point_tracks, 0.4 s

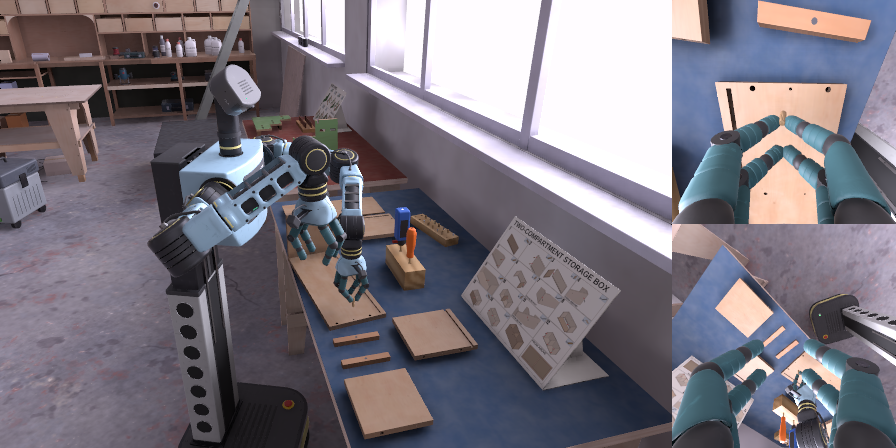R -38 62 1057, 6 89 45, -88 -16 45, 41, tips 19 -28 131, 19 28 131, -19 28 131, -19 -28 131. L 43 208 1452, 0 90 43, -93 16 -33, 3, tips 18 8 131, 19 -12 132, -19 -7 130, -19 6 130. Base. Camera 1735, -1 -90 -43
0: (312.8, 201.2, 1.003)
1: (329.8, 254.5, 1.044)
2: (305.5, 249.1, 1.071)
3: (0.019, -0.028, 0.131)
4: (0.019, 0.028, 0.131)
5: (-0.019, 0.028, 0.131)
6: (-0.019, -0.028, 0.131)
10: (350.1, 258.0, 1.400)
11: (345.9, 294.0, 1.448)
12: (353.1, 292.4, 1.456)
13: (0.018, 0.008, 0.131)
14: (0.019, -0.012, 0.132)
15: (-0.019, -0.007, 0.130)
16: (-0.019, 0.006, 0.130)
base: (0.000, 0.000, 0.000)

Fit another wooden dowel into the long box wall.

0: (313.0, 200.0, 1.006)
1: (330.0, 253.3, 1.046)
2: (305.6, 248.0, 1.074)
3: (0.019, -0.029, 0.130)
4: (0.019, 0.029, 0.131)
6: (-0.019, -0.029, 0.131)
10: (350.1, 257.4, 1.402)
11: (346.5, 293.4, 1.451)
12: (352.7, 292.0, 1.457)
13: (0.018, 0.002, 0.129)
14: (0.019, -0.002, 0.128)
15: (-0.019, -0.002, 0.128)
16: (-0.019, 0.001, 0.128)
base: (0.000, -0.007, 0.000)
